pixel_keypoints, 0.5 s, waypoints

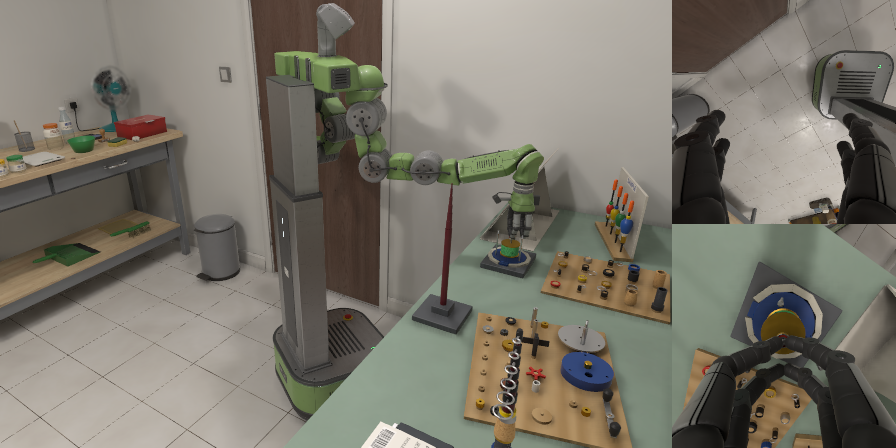R 592 33 1617, 3 91 41, 8 -41 91, 2, tips 18 -8 145, 18 9 145, -18 5 146, -18 -6 146. L -201 -255 2325, 3 91 41, 41 36 -84, 126, tips 18 74 147, 18 -74 147, -18 -74 147, -18 74 147. Base. Camera 820, -3 -91 -41

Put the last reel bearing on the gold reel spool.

R682472505678524508677521503t500506498i500488495m500488495r500512495 L455380499462424500451411499 B500500500
